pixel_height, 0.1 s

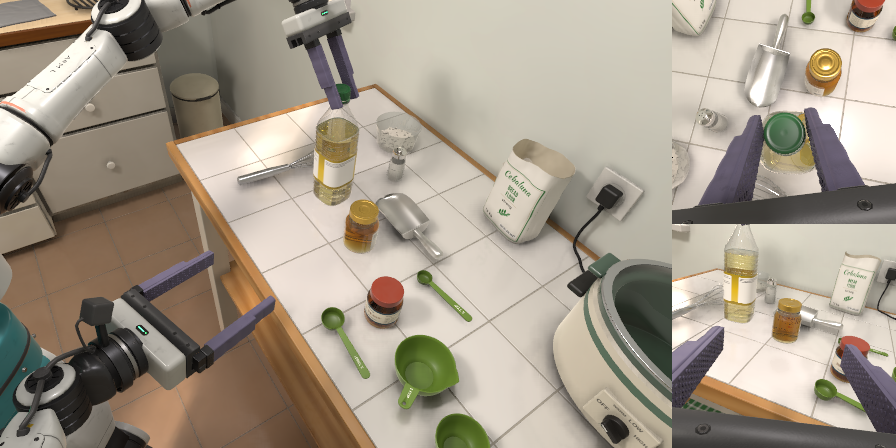R -107 549 393, 60 20 77, 79 0 -61, 116. L 50 462 780, 41 85 -32, -62 0 -78, 41. Camera 721, 5 72 69, 100 -7 0

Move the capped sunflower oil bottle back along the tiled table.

R234282172 L342096259500500500523
